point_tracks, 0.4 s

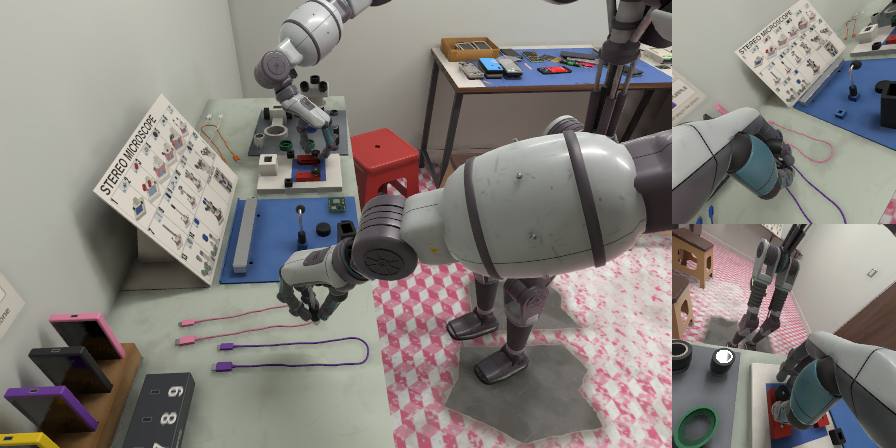R -60 -220 1204, 0 77 63, 88 30 -36, 32, tips 21 32 153, 34 84 154, 9 84 154. L -35 146 698, 1 76 65, 94 22 -26, 5, tips 21 -44 152, 34 -67 154, 9 -71 153. Base. Camera 1478, -1 -76 -65
0: (313.3, 110.7, 1.128)
1: (307.2, 147.0, 1.214)
2: (322.3, 151.0, 1.195)
3: (0.021, 0.032, 0.153)
4: (0.034, 0.084, 0.154)
5: (0.009, 0.084, 0.154)
10: (311.8, 259.2, 0.620)
11: (321.4, 309.9, 0.695)
12: (308.2, 306.0, 0.702)
13: (0.021, -0.044, 0.152)
14: (0.034, -0.067, 0.154)
15: (0.009, -0.071, 0.153)
base: (0.000, 0.000, 0.000)

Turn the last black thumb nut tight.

0: (312.7, 111.1, 1.126)
1: (306.1, 150.7, 1.197)
2: (322.6, 147.4, 1.211)
4: (0.034, 0.083, 0.154)
10: (312.0, 259.1, 0.620)
11: (320.3, 309.5, 0.695)
12: (309.5, 306.3, 0.700)
13: (0.025, -0.068, 0.142)
14: (0.030, -0.053, 0.148)
15: (0.008, -0.059, 0.147)
